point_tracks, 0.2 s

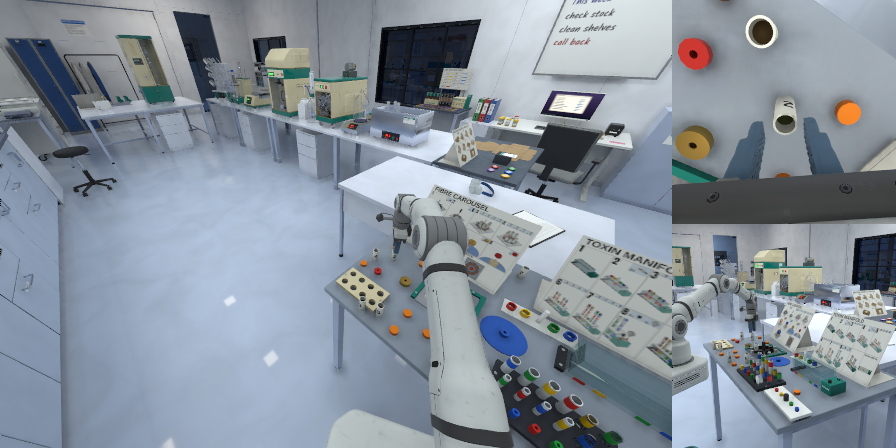R 261 101 974, 0 80 60, 16 -59 79, 35. Base. Camera 746, 0 -80 -60
0: (399.7, 224.3, 0.902)
1: (395.3, 250.7, 0.952)
2: (394.7, 242.1, 0.996)
base: (0.000, 0.000, 0.000)

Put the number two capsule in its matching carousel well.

0: (398.9, 227.5, 0.913)
1: (394.6, 253.4, 0.964)
2: (394.0, 244.8, 1.007)
base: (0.000, 0.000, 0.001)
